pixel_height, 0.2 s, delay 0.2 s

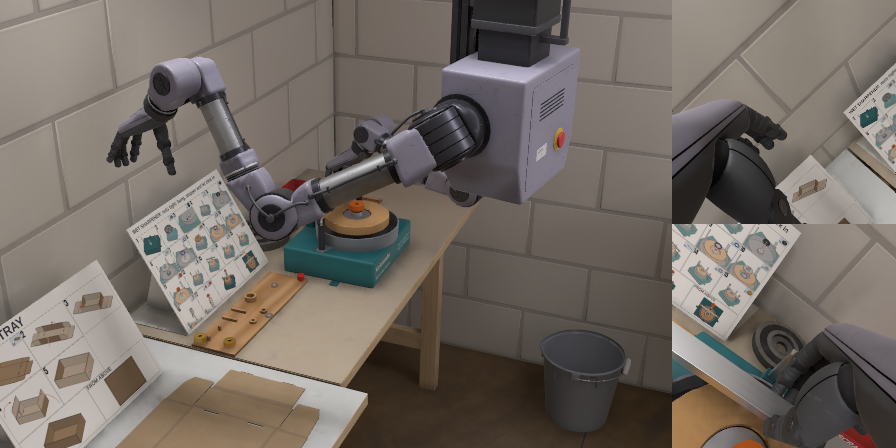R -2 1005 2317, -2 100 -3, -93 -1 38, 18, tips 14 27 125, 22 60 126, 5 60 126, -12 43 56, -28 40 50. L -387 675 1716, 0 100 0, 83 0 -56, 96, tips 15 12 123, 26 -105 124, 5 -106 125, -16 -106 122, -40 -102 103. Base. Camera 1202, -1 43 90, 100 1 0

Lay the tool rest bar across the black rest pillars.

R339198178500500500485t505534487i499482493m500485493r500500500l500499500 L149163527 B500500500
